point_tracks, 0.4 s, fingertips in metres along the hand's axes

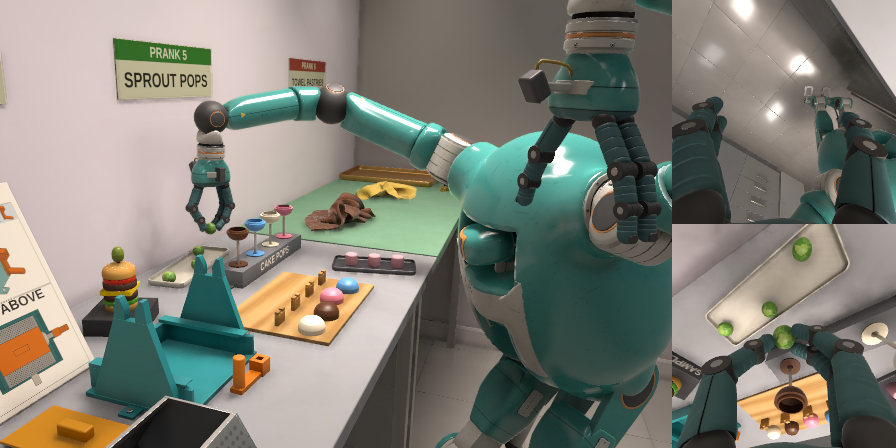R -283 -1 1230, -6 97 25, 69 -14 71, 17, tips 0 -19 145, 12 16 147, -12 14 146. L 239 -17 546, -3 97 26, -35 -25 90, 126, tips 0 75 145, 12 -74 147, -12 -74 147. Base. Camera 1283, 3 -97 -26
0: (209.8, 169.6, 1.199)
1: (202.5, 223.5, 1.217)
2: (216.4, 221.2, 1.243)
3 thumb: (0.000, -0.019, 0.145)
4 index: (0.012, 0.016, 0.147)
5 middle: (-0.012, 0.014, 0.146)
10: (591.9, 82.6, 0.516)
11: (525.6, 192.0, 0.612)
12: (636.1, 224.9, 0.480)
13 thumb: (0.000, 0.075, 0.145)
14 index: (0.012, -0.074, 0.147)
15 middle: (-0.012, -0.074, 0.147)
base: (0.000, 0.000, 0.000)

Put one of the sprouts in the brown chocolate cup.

0: (227.9, 149.6, 1.141)
1: (224.4, 206.3, 1.164)
2: (232.6, 205.0, 1.179)
3 thumb: (0.000, -0.014, 0.143)
4 index: (0.012, 0.011, 0.145)
5 middle: (-0.012, 0.011, 0.145)
10: (591.8, 82.5, 0.516)
11: (525.4, 191.9, 0.612)
12: (635.9, 224.7, 0.480)
